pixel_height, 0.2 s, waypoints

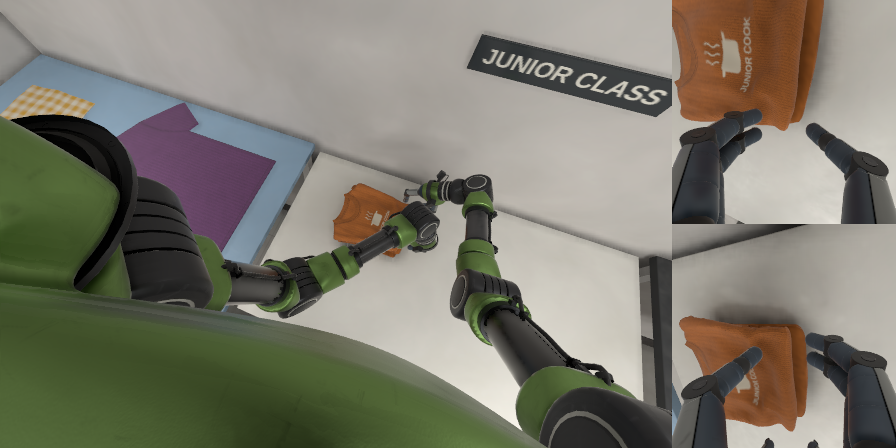R 274 864 465, -24 95 20, 90 30 -33, 47, tips 0 -33 146, 12 31 147, -12 32 147. L 216 863 318, -23 95 22, 90 30 -32, 47, tips 0 33 145, 12 -32 146, -12 -31 147. Base. Camera 971, 0 91 41, 100 0 0

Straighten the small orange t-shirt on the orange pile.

R425197158500500501501t500500500i500499500m500501500 L413240158500500501499i500500500m500500500 B500501500
